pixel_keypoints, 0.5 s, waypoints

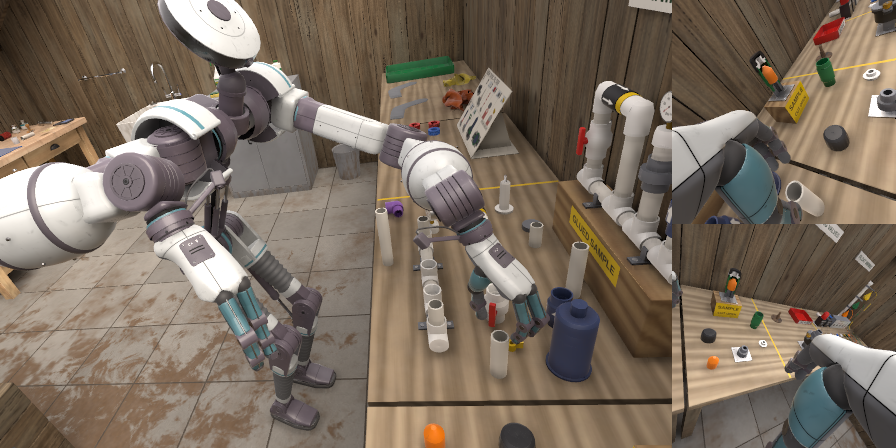R -143 155 610, 19 83 52, 60 32 -73, 119, tips 21 -14 152, 30 130 154, 6 130 155. L 312 184 759, 16 84 53, -66 -31 69, 55, tips 22 -20 153, 33 -96 154, 9 -96 154. Base. Camera 757, -18 -84 -52

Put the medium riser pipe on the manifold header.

R379556501t500500500i500500500m500500500 L665600542648657530676680546t500490500i500508500m500508500 B500500500
